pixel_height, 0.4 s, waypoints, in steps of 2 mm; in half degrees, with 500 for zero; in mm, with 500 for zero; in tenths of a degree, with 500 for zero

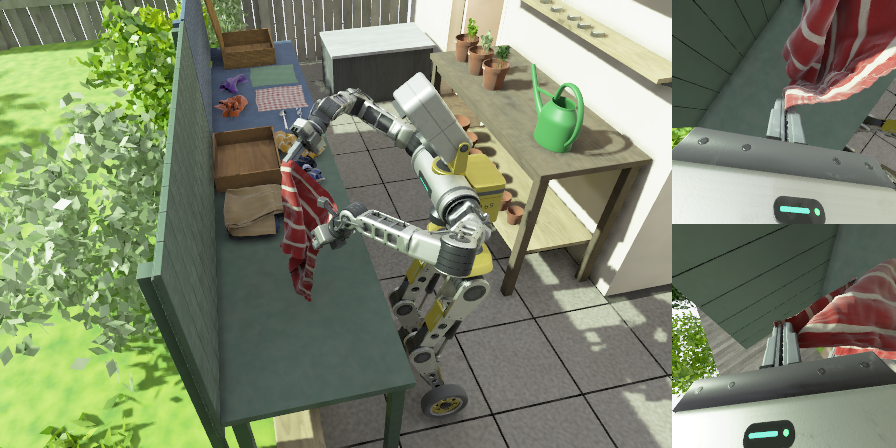R -167 822 1221, -60 47 -65, 45 87 20, 2. L -81 980 1014, -51 80 33, 77 26 58, 2. Base. Camera 2112, -2 66 75, 100 3 0

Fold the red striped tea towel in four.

R290163635530506498498 L320245571487503495498 B500500500
